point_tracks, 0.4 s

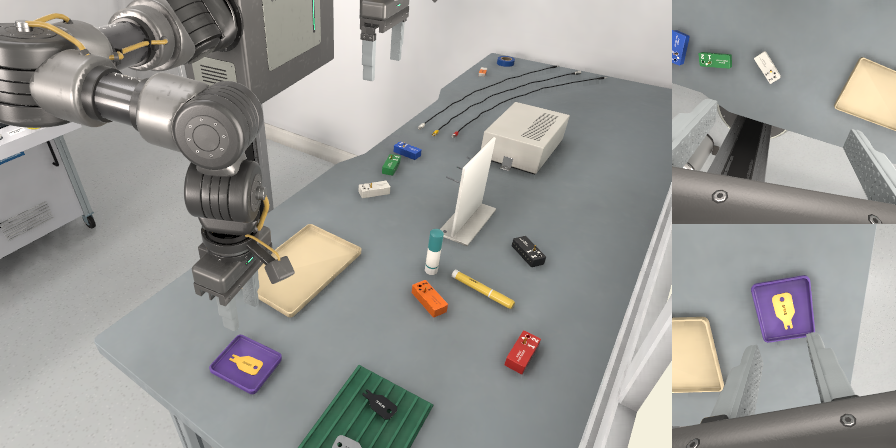R -135 121 693, -3 77 63, -43 56 -71, 39. L 89 -306 930, 1 79 62, -49 54 -68, 110. Camera 1459, -1 -79 -62
0: (231.6, 245.3, 0.617)
1: (251.7, 294.3, 0.714)
2: (227.8, 322.8, 0.672)
10: (385.3, -5.6, 0.856)
11: (366.7, 73.5, 0.886)
12: (395.8, 51.9, 0.975)

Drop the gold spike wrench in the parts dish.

done
